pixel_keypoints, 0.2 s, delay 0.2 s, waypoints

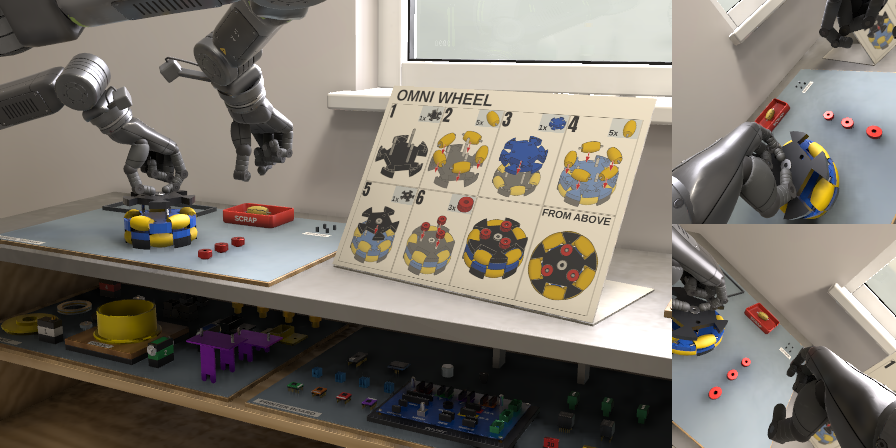R -122 -65 1329, 1 97 22, 34 -21 92, 27, tips 16 18 107, 16 76 107, 6 44 74, -10 40 66, -22 39 59. L -294 -45 1462, 5 98 18, -80 15 -59, 4, tips 18 -33 107, 18 -59 108, 6 -45 63, -10 -43 56, -22 -42 51. Base. Camera 361, -1 -98 -22

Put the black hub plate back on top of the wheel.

R416315500412437501424430498t500501500m500500500r500499500l500500500 L317357502318467502328464500t500496498i501505497m500500500r499501500l501500501 B500500500
